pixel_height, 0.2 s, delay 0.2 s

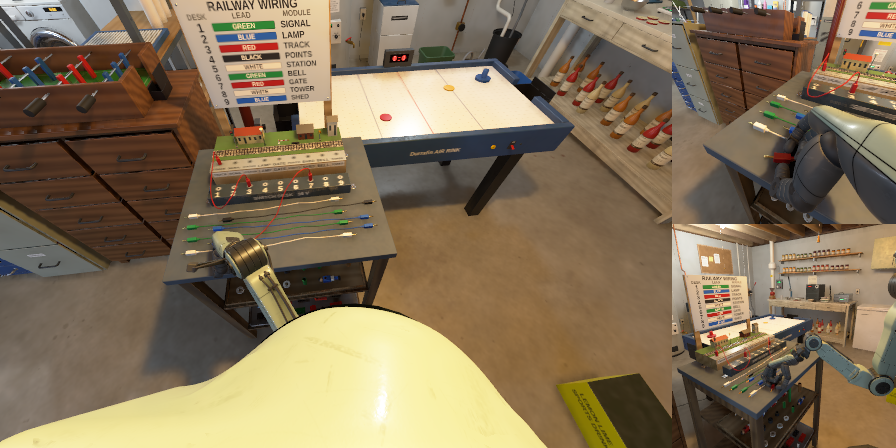R -351 670 336, -48 87 -14, -28 0 96, 9, tips 23 36 128, 24 76 130, 8 52 89, -13 49 80. Base. Camera 668, 0 81 58, 100 0 0

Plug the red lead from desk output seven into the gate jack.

R216263000500500500495t499504500i500496500m500500500r500500500 B500500500
